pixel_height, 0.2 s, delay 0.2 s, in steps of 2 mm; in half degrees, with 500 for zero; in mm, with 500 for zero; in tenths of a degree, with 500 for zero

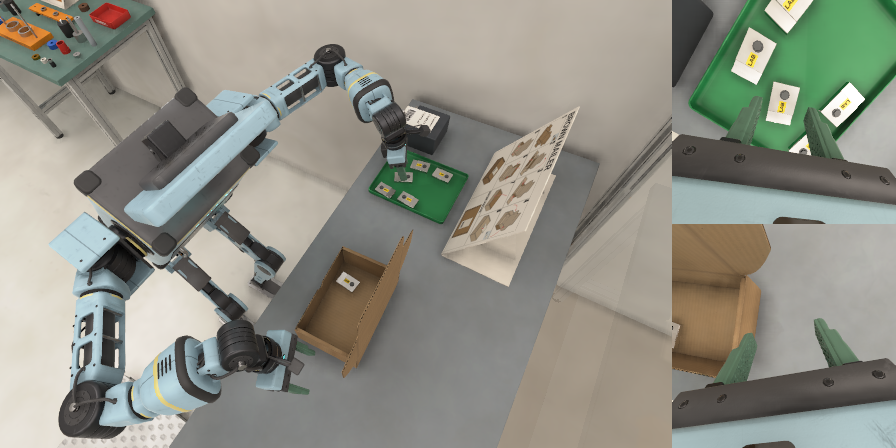R -131 916 179, 48 88 -5, -13 1 -99, 70. L 137 991 782, 25 97 -3, -12 0 -99, 52. Base. Camera 1864, -6 86 51, 100 7 0

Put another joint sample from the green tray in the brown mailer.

R305370474 L402173424501501500500 B500500500
